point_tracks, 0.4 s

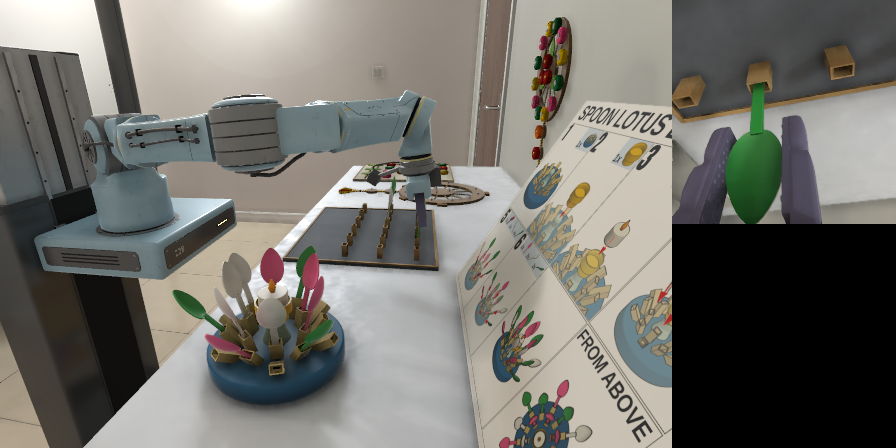R 175 -19 763, 17 94 30, 21 -33 92, 30. Camera 315, -4 -94 -33
0: (414.9, 155.2, 0.726)
1: (421.0, 217.7, 0.740)
2: (420.9, 210.0, 0.786)

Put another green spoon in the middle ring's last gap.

0: (413.2, 134.3, 0.681)
1: (418.2, 201.4, 0.695)
2: (417.8, 194.4, 0.741)
